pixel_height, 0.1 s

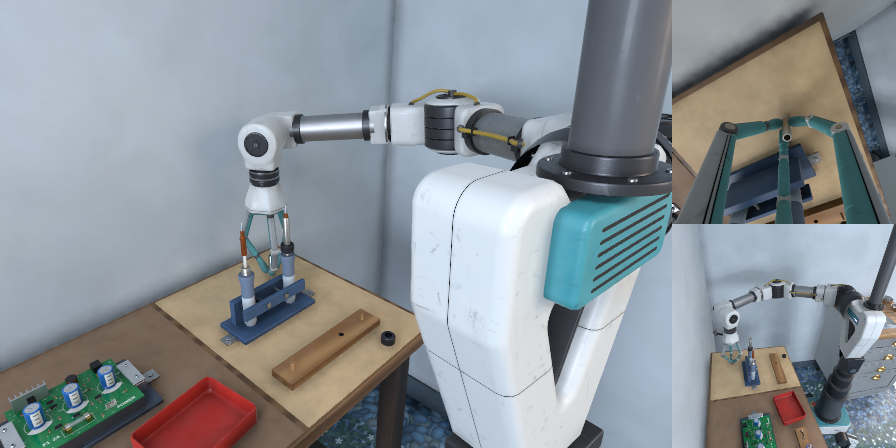R -142 532 869, -1 100 1, 99 1 -16, 9, tips 0 -8 200, 12 7 200, -9 5 200. Base. Camera 564, 0 44 90, 100 -1 0

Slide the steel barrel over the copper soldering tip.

R268263043500500500491t500507497i489493495m511494495 B500500500
